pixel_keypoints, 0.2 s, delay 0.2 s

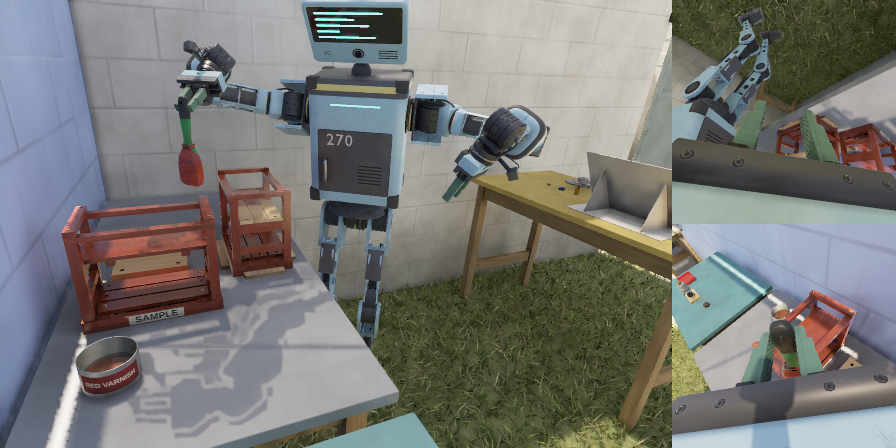R -374 -294 974, -23 78 -59, -97 -12 21, 26. L 304 -78 1028, -40 68 61, -64 27 -72, 42. Base. Camera 1402, 4 -93 -37

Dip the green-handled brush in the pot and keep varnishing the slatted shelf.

R370282499353322502346322497 L642401499609458499619450499 B603547497
